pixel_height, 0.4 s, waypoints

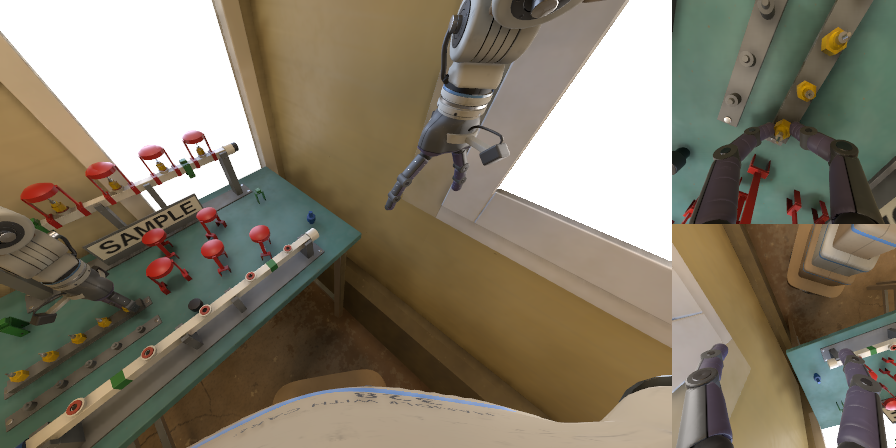R 166 275 316, 0 100 0, -93 0 -36, 126, tips 0 -74 146, 0 74 147. L -521 554 212, 0 100 -1, -97 0 25, 14, tips 0 14 145, 0 -17 147. Base. Camera 587, 0 75 66, 100 0 0

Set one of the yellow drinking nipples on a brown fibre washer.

R425192312500500500500i500500500 L120294082501503500486t500496499i500510497 B500500500
